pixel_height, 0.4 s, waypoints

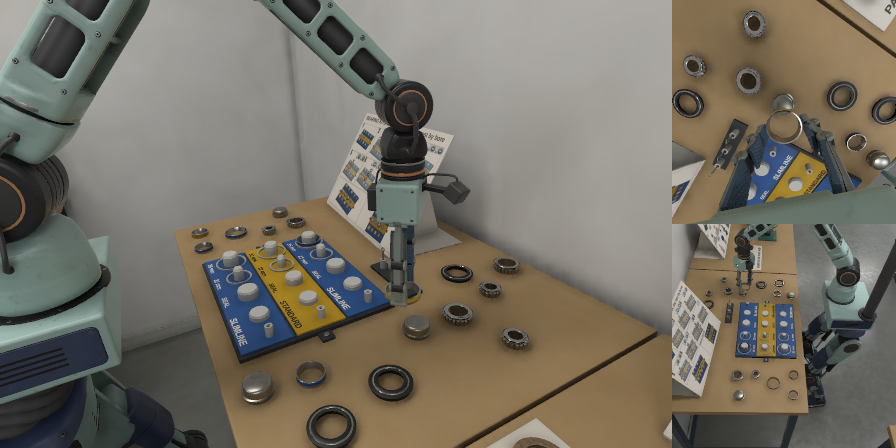R 88 356 557, 1 100 -1, -32 0 -95, 57. Base. Camera 435, -2 40 91, 100 6 0

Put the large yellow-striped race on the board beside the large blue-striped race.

R333251078500500501490 B500500500
